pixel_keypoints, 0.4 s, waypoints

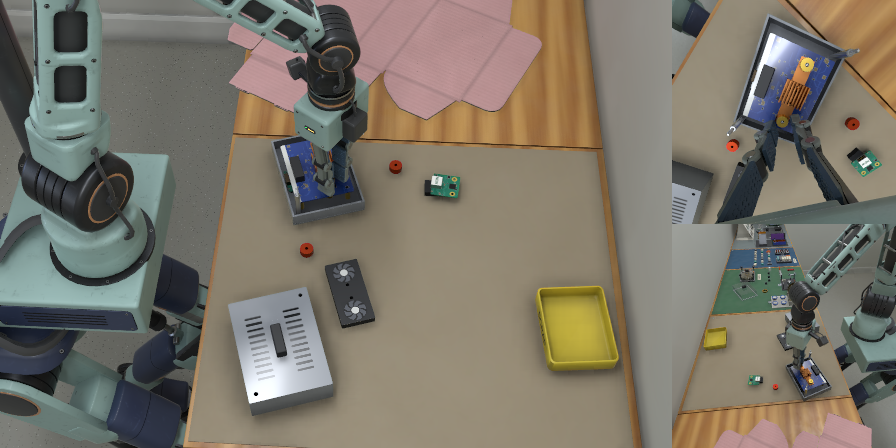R -4 -72 1400, 1 57 82, 61 -65 44, 21. Base. Camera 1176, -1 -57 -82

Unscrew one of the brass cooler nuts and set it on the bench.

R491352498479430505506430492 B500500500
